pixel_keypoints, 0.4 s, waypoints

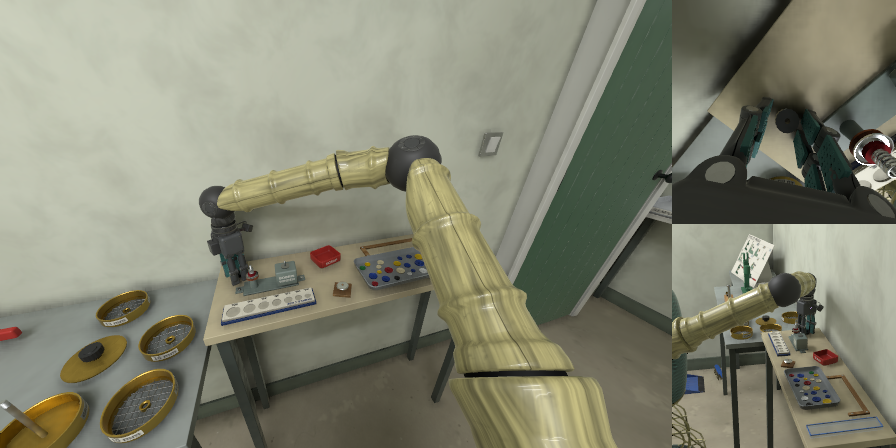R -305 150 685, 0 89 46, 70 33 -64, 40. Camera 464, 0 -89 -46

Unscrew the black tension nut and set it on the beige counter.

R390512484394556490403571480
